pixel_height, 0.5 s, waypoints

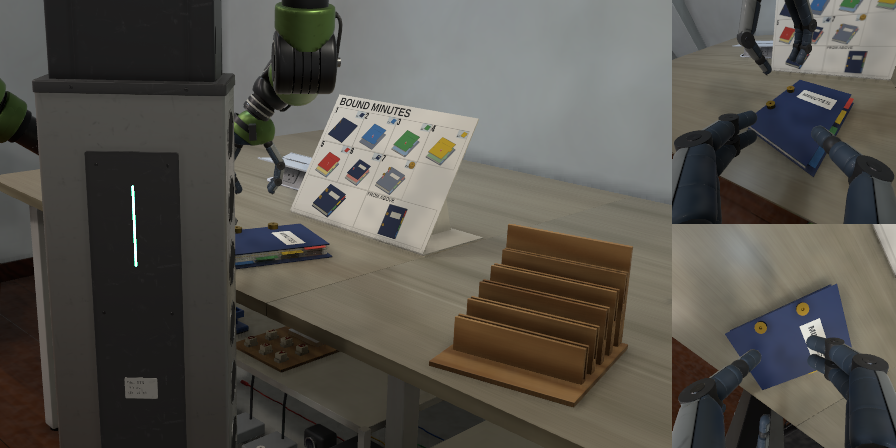R -156 438 1781, 4 100 1, 99 -4 11, 50, tips 0 -34 145, 12 33 147, -12 33 146. L -222 462 1647, 39 38 84, 87 17 -47, 60, tips 0 39 146, 12 -37 147, -12 -37 147. Base. Camera 565, 1 28 96, 100 -2 0

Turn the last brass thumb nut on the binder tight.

done
